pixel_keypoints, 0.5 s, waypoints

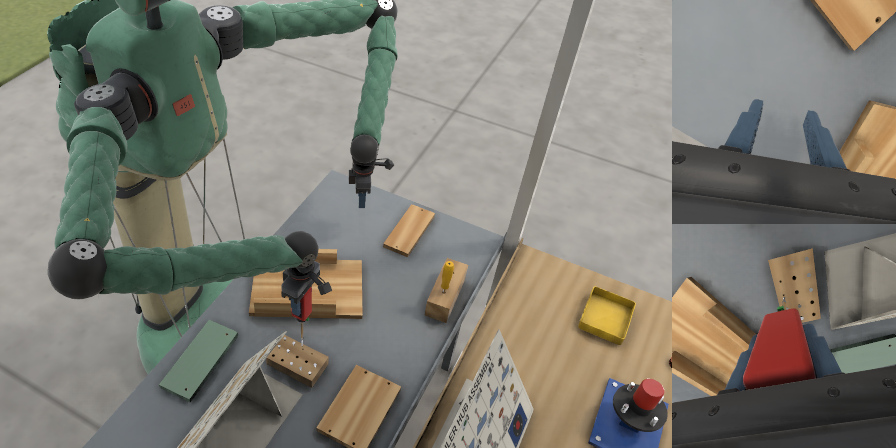R -89 208 1722, -2 71 71, -50 61 -62, 42. L 84 -82 2170, -1 70 71, 0 71 -70, 45. Base. Camera 1612, 2 -71 -71

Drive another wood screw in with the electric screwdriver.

R464567494470603492460624496 L482464449482517450482495451 B500500500
